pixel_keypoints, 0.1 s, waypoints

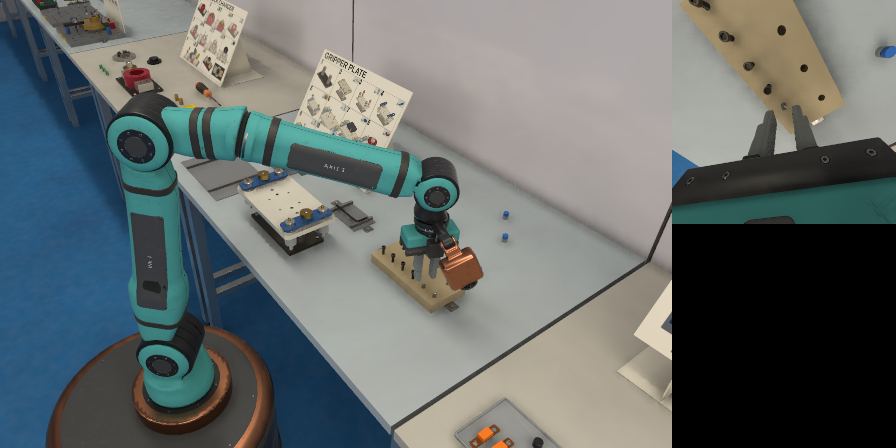R 191 105 1175, 1 80 59, 98 -13 17, 22. Base. Camera 1700, -1 -80 -59

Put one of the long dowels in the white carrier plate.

R592519514 B500499500
